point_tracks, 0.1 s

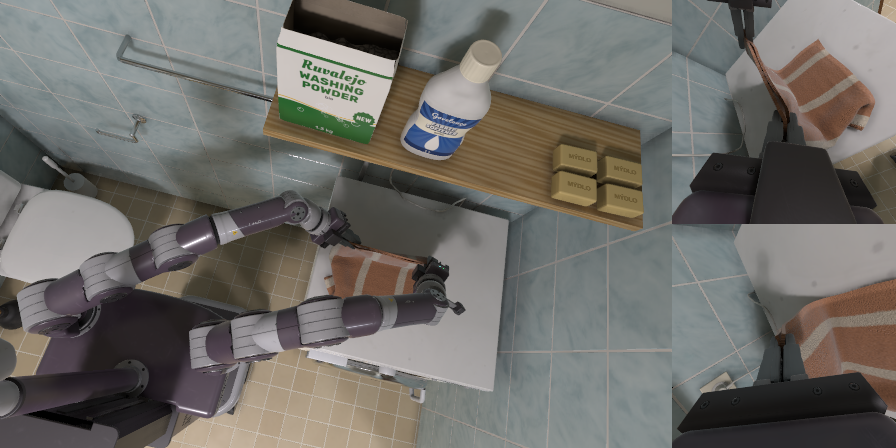R 258 107 1096, 22 -34 91, -43 81 41, 8. L 47 47 1082, 67 38 64, -70 63 35, 9. Camera 2062, 11 -31 -95
0: (429.8, 283.6, 0.986)
1: (432.6, 258.5, 1.090)
2: (427.3, 266.3, 1.101)
10: (321.8, 223.2, 1.005)
11: (348.9, 243.6, 1.087)
12: (356.5, 237.1, 1.077)

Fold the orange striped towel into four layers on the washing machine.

0: (423.2, 290.2, 1.021)
1: (427.5, 264.6, 1.123)
2: (422.2, 272.1, 1.136)
10: (320.3, 229.3, 1.043)
11: (346.9, 248.5, 1.123)
12: (353.9, 242.2, 1.114)
